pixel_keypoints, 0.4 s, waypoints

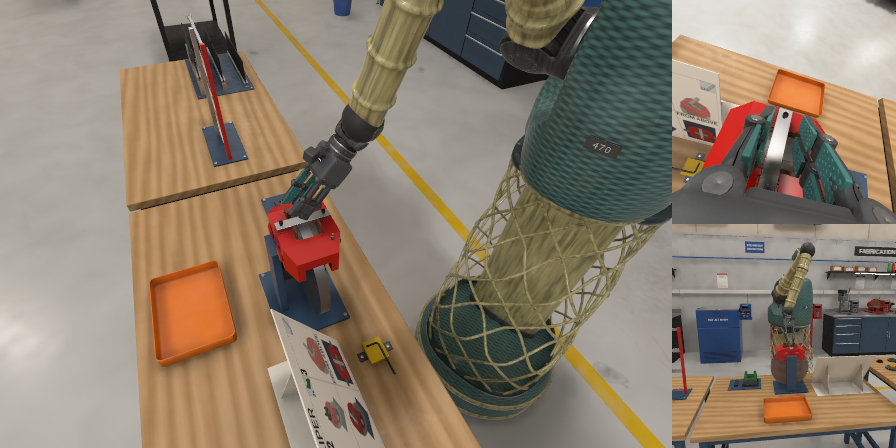R -85 -44 831, -60 71 37, -40 -67 63, 34. Base. Camera 944, 1 -69 -72

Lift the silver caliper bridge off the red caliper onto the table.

R495422525468493526461470524 B500500500
